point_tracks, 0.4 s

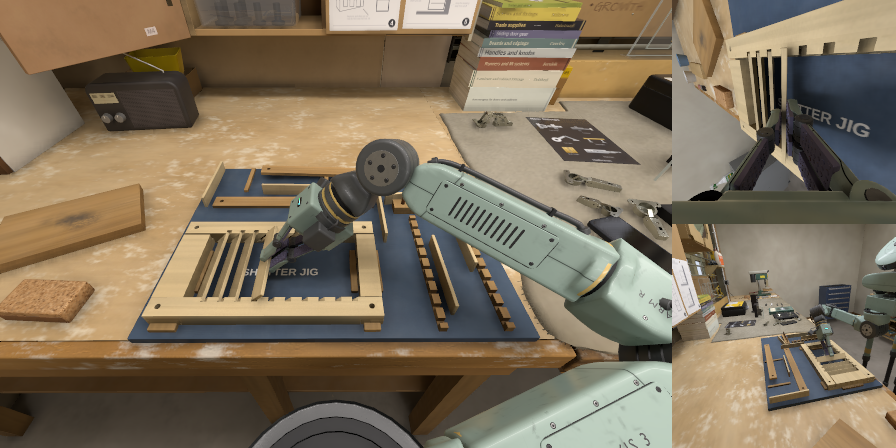R -107 52 482, -71 51 49, 71 51 49, 5. Base. Head 0 44. Camera 434, 0 -72 -69
0: (320.2, 216.8, 0.424)
1: (265.6, 250.4, 0.476)
2: (277.7, 257.2, 0.488)
base: (0.000, 0.000, 0.000)
head: (0.001, 0.767)

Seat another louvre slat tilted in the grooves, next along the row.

0: (310.0, 224.5, 0.435)
1: (258.9, 257.1, 0.489)
2: (268.5, 262.3, 0.499)
head: (0.002, 0.767)
